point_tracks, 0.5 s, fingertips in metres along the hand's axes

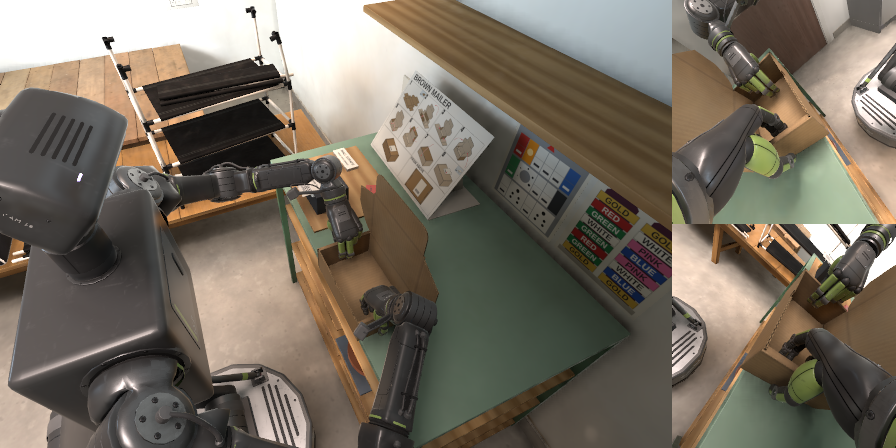R 95 233 889, 2 68 73, -40 -66 63, 46, tips 15 17 125, 24 78 125, 6 78 125, -10 41 66, -21 39 60. L 13 68 999, 4 67 74, -40 -67 63, 23, tips 15 -28 124, 23 -66 125, 6 -66 125, -9 -41 58, -22 -40 55. Base. Camera 1611, -1 -68 -74
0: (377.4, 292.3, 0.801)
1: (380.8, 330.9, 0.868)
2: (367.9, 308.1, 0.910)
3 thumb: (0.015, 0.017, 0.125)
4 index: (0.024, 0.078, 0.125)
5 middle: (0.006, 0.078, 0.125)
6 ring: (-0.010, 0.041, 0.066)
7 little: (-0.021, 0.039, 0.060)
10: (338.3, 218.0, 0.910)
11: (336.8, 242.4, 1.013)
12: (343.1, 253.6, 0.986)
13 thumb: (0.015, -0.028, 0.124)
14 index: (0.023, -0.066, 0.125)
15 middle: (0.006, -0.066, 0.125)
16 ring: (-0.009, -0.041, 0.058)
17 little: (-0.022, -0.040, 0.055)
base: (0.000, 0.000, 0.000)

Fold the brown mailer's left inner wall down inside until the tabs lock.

0: (376.2, 294.8, 0.807)
1: (378.2, 331.0, 0.877)
2: (368.4, 313.5, 0.910)
3 thumb: (0.015, 0.020, 0.125)
4 index: (0.025, 0.078, 0.125)
5 middle: (0.006, 0.077, 0.125)
7 little: (-0.021, 0.038, 0.060)
10: (338.6, 221.4, 0.923)
11: (335.2, 245.1, 1.026)
12: (341.8, 256.7, 0.998)
13 thumb: (0.015, -0.027, 0.125)
16 ring: (-0.010, -0.041, 0.074)
17 little: (-0.021, -0.039, 0.059)
